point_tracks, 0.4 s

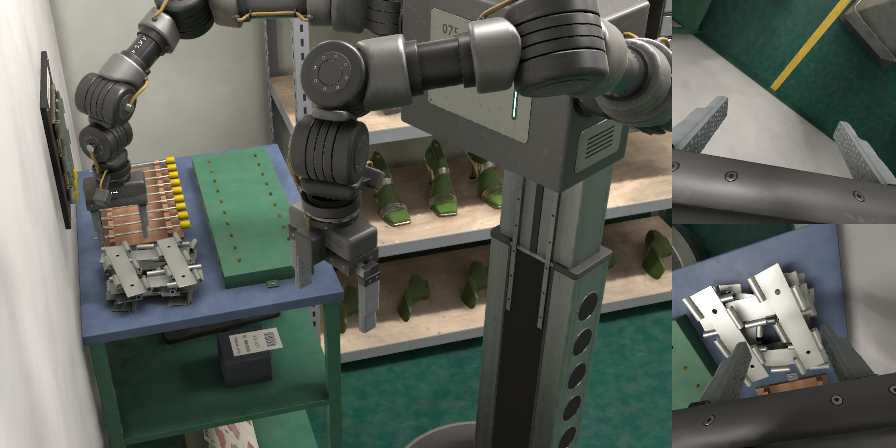R -407 18 1763, 3 84 54, -98 14 -16, 72. L -2 92 1137, 2 84 54, 66 39 -64, 110. Base. Camera 1105, -2 -84 -54
0: (112.7, 178.4, 1.698)
1: (146.7, 229.4, 1.771)
2: (98.0, 236.0, 1.756)
10: (330.9, 215.2, 1.073)
11: (369.1, 321.8, 1.095)
12: (300.0, 274.8, 1.179)
base: (0.000, 0.000, 0.000)

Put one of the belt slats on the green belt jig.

0: (112.7, 199.0, 1.726)
1: (145.2, 245.6, 1.807)
2: (98.7, 257.9, 1.774)
10: (330.9, 215.1, 1.073)
11: (369.1, 321.7, 1.095)
12: (300.1, 274.8, 1.179)
base: (0.000, 0.000, 0.001)
